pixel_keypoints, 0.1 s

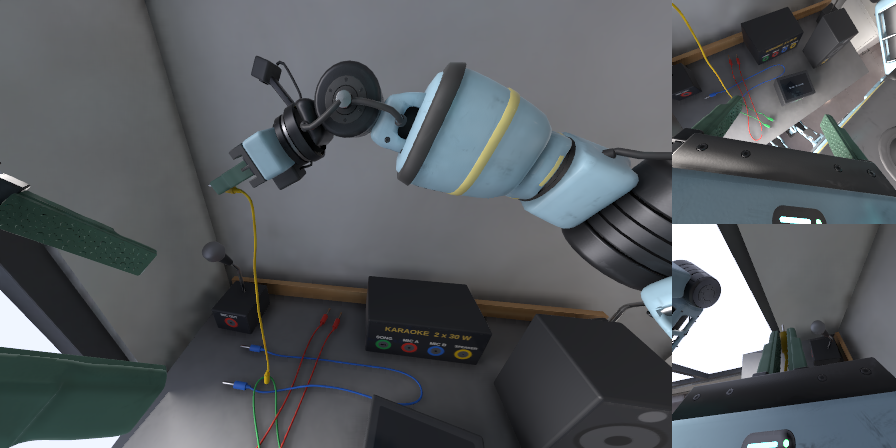R -161 -61 328, -86 35 36, 17 -48 86, 11. L -114 41 121, 53 53 66, 62 30 -73, 110. Base. Camera 1362, 0 -88 -48

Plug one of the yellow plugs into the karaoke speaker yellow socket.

R461338439387406464395401438 L035316497 B500500500
